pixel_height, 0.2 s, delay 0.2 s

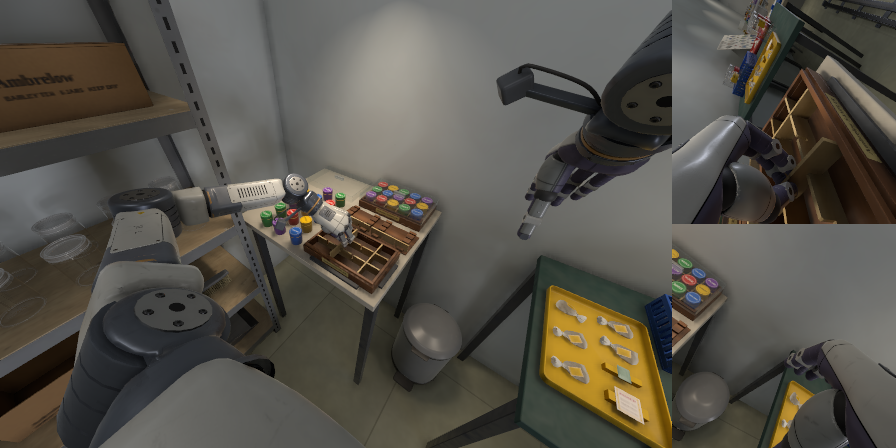R 301 208 275, 0 100 0, 64 0 77, 96, tips 15 -12 123, 21 106 124, 4 106 125, -13 107 122, -28 104 102. L 24 495 501, 37 91 19, -77 19 62, 0, tips 14 -42 123, 24 -53 125, 7 -54 126, -9 -40 59, -18 -34 61. Base. Camera 544, 0 65 76, 100 0 0

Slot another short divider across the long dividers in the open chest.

R530210335 L342243034500500500500t507464478i494520490m497520488r500500499l501500500 B500500500
